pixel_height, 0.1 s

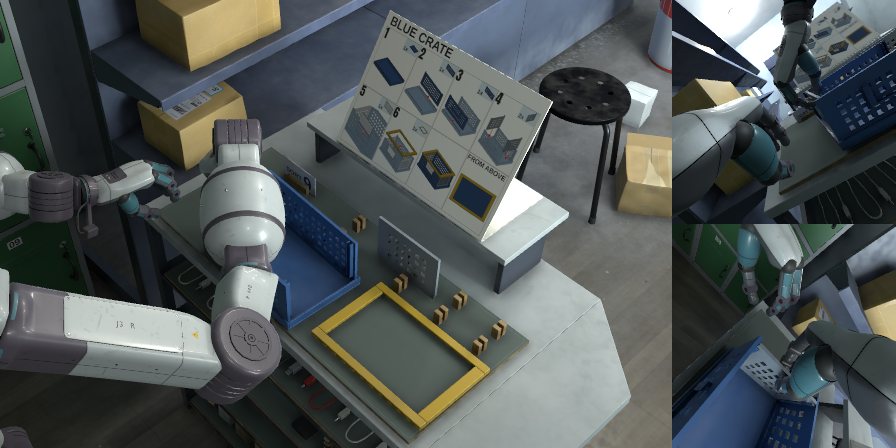R -202 1246 1336, 32 94 14, -68 12 73, 1, tips 23 46 153, 30 69 151, 6 67 152. L -365 1269 1341, 38 86 33, -66 51 -56, 27, tips 21 -34 153, 30 -82 154, 6 -82 155. Base. Camera 1361, 0 70 71, 100 0 0

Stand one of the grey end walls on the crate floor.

R238195114500500500499t499499500i500500500 L161202091500500500501t500500500i500500501 B500500500
